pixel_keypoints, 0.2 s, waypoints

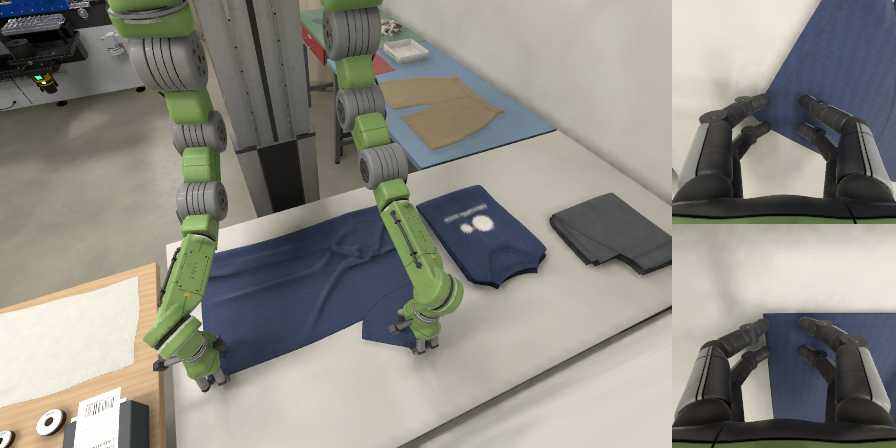R -293 352 746, 1 63 78, -36 -72 59, 31, tips 18 -24 147, 18 24 147, -18 24 147, -18 -24 146. L 203 289 793, 1 63 78, -37 -72 59, 31, tips 18 23 146, 18 -23 146, -18 -24 146, -18 23 146. Base. Camera 817, -1 -63 -78

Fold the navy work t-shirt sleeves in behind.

R365691502382725504381699498t500502500i500498500m500498500r500501500 L586636504571652501580674507t500498500i500502500m500503500r500498500 B500500500
